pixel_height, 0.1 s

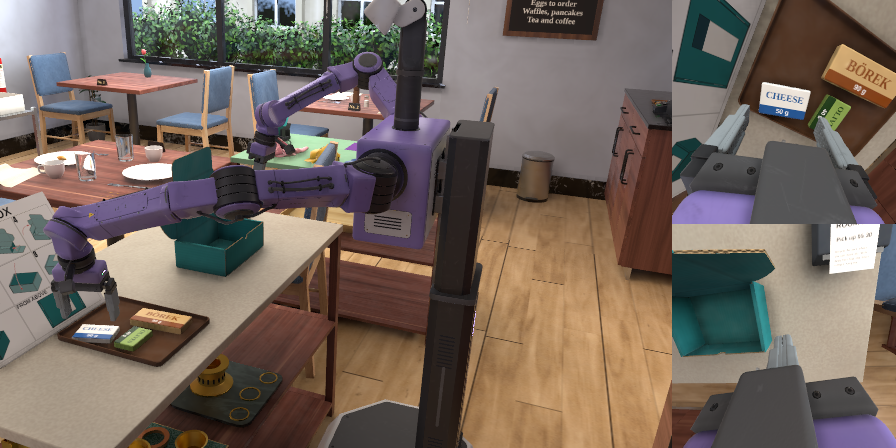R -227 538 1735, -22 98 -1, 26 7 96, 0. L -504 647 1108, 1 98 18, 100 0 -4, 94. Base. Camera 722, 1 36 93, 100 -3 0

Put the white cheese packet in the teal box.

R255180184500500500505 L093324038500500500501 B500500500
